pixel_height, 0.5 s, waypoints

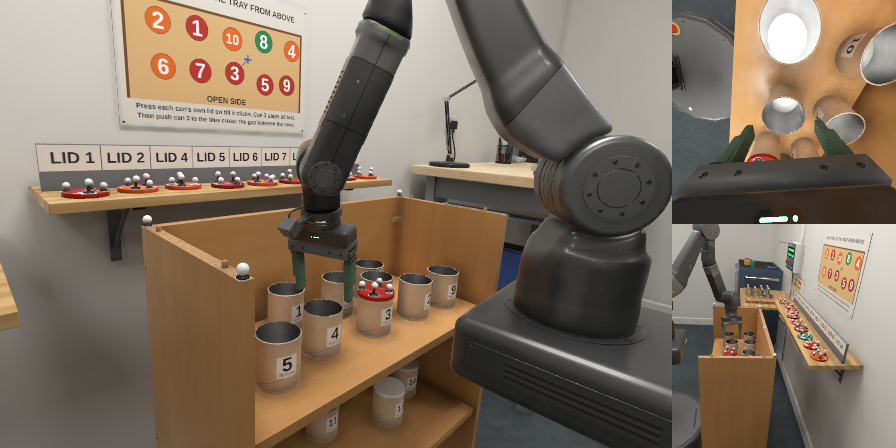R -10 267 656, 6 99 13, -90 0 44, 86. Base. Camera 390, 1 22 98, 100 -4 0

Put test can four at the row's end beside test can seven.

R322313072499499501500 B500500500
